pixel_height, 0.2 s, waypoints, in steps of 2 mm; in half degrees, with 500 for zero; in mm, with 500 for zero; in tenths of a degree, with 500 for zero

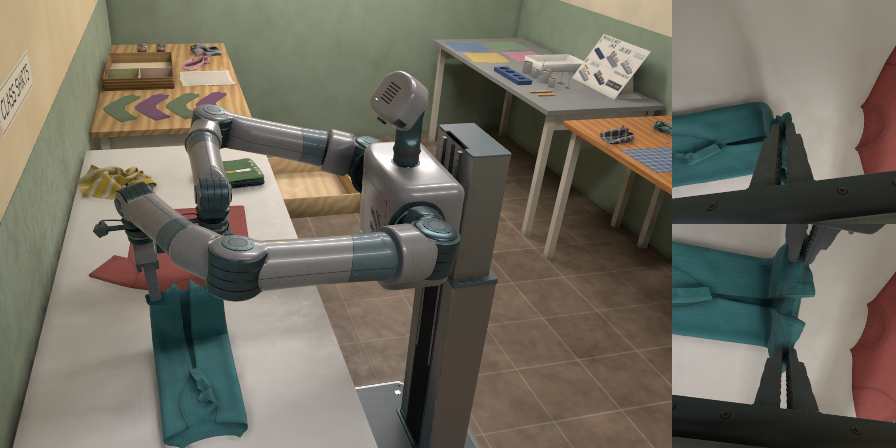R -264 875 1249, -8 99 8, -31 -10 95, 7. L -392 877 1209, 3 99 11, -31 -9 95, 7. Base. Camera 1805, 2 49 87, 100 -4 0

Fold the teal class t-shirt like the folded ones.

R211284465500500500499 L154292464500500500499 B500502500
